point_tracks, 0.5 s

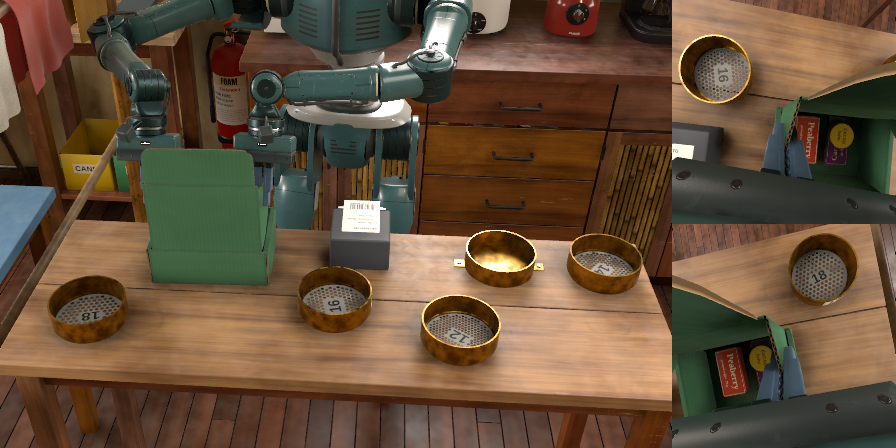R -351 -50 1500, -2 97 23, -100 -2 2, 2. L -138 -47 1490, -6 97 23, -99 -8 11, 2. Base. Camera 1010, 1 -81 -58
0: (147.5, 133.3, 1.472)
1: (155.7, 196.6, 1.499)
2: (144.0, 196.3, 1.500)
10: (264.2, 134.5, 1.463)
11: (256.2, 197.6, 1.492)
12: (267.8, 198.5, 1.489)
base: (0.000, 0.000, 0.000)

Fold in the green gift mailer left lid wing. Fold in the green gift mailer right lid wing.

0: (161.6, 134.0, 1.515)
1: (163.1, 196.8, 1.528)
2: (153.4, 195.7, 1.532)
10: (260.8, 134.0, 1.509)
11: (255.3, 196.7, 1.521)
12: (265.7, 196.8, 1.522)
